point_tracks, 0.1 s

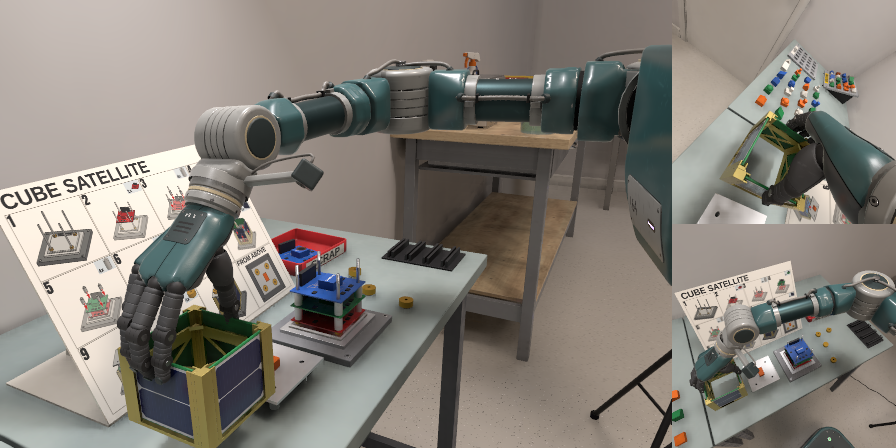R -143 123 556, 0 95 31, -48 27 -83, 96, tips 13 -11 123, 21 99 125, 5 100 126, -12 100 121, -28 95 107. Base. Camera 420, -1 -95 -31
0: (184.9, 231.8, 0.519)
1: (231.4, 318.7, 0.604)
2: (152.1, 370.6, 0.508)
3: (0.013, -0.011, 0.123)
4: (0.021, 0.099, 0.125)
5: (0.005, 0.100, 0.126)
6: (-0.012, 0.100, 0.121)
7: (-0.028, 0.095, 0.107)
base: (0.000, 0.000, 0.000)

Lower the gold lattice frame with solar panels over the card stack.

0: (185.4, 172.1, 0.508)
1: (228.3, 271.7, 0.587)
2: (158.1, 309.3, 0.503)
3: (0.014, 0.047, 0.118)
4: (0.020, 0.059, 0.123)
5: (0.005, 0.076, 0.124)
6: (-0.011, 0.087, 0.123)
7: (-0.028, 0.094, 0.107)
